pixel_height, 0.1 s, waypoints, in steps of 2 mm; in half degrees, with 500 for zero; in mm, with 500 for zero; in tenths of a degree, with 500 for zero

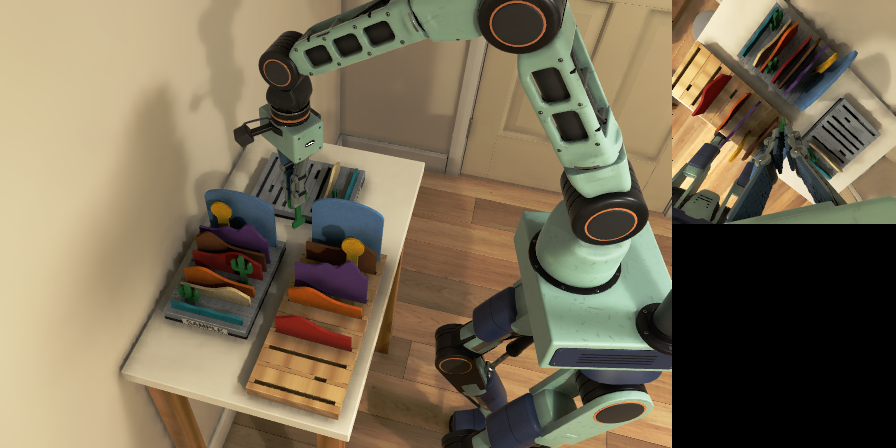R -70 829 787, -1 100 -1, -66 0 76, 5. Base. Camera 1823, 0 76 65, 100 0 0

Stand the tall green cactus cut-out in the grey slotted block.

R303162489501466500495 B500500500
